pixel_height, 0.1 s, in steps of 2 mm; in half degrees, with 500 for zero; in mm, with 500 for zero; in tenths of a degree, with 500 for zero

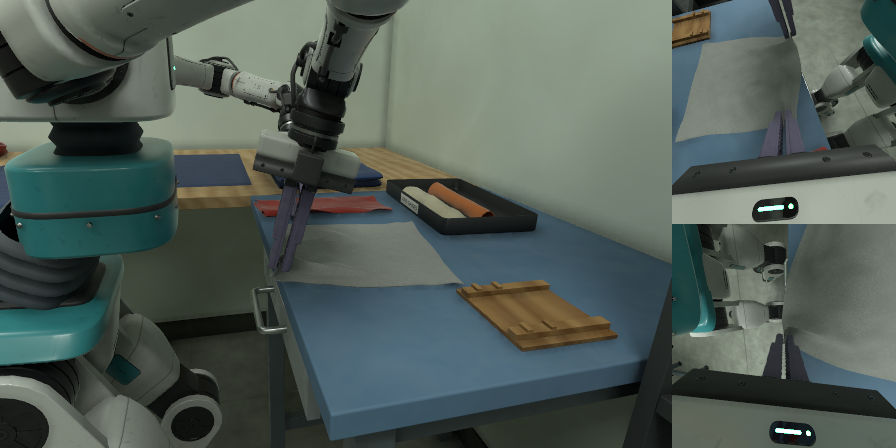R -70 238 565, -25 97 -1, 96 25 11, 6. L -63 239 794, 9 76 -64, -99 0 -14, 6. Base. Camera 1087, 1 31 95, 100 -3 0

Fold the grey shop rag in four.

R280258424500500500507 L298211425500500500508 B500500500
